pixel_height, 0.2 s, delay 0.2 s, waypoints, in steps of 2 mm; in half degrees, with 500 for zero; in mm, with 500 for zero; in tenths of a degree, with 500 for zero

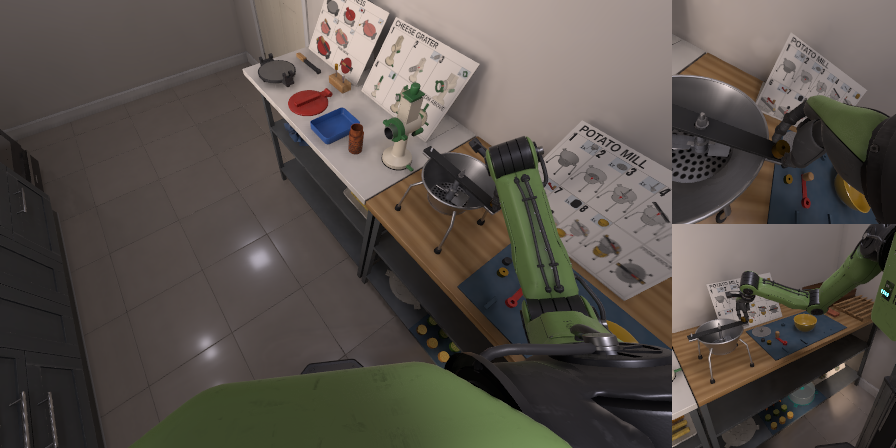R 406 559 414, 0 100 1, 93 0 36, 3, tips 1 32 124, 29 55 125, 7 44 70, -10 41 61. Base. Camera 1633, 0 85 53, 100 0 0

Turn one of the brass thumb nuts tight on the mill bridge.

R498199537500500500497t511505499i494495498m500500499r500501499 B500500500
